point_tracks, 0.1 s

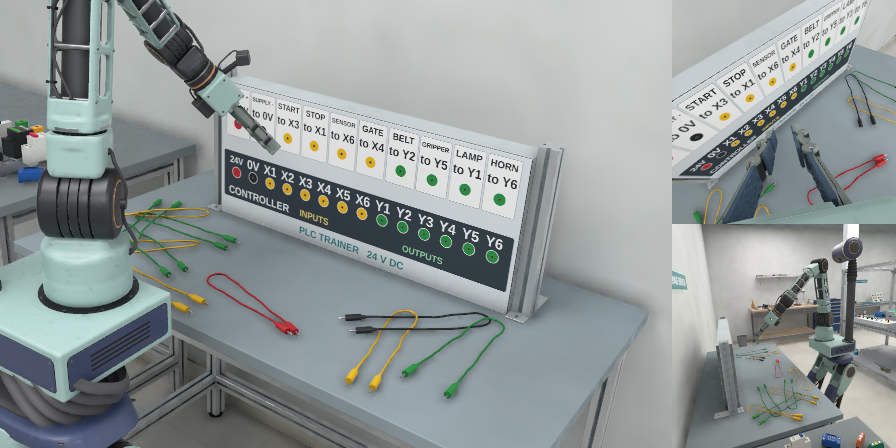R -140 -167 1608, 58 58 58, 43 39 -81, 28. Base. Camera 796, 6 -91 -41
0: (225.9, 100.1, 1.538)
1: (260.9, 136.3, 1.627)
2: (269.5, 143.5, 1.588)
base: (0.000, 0.000, 0.000)

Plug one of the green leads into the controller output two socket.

0: (218.8, 107.4, 1.578)
1: (255.4, 145.8, 1.657)
2: (260.0, 153.3, 1.616)
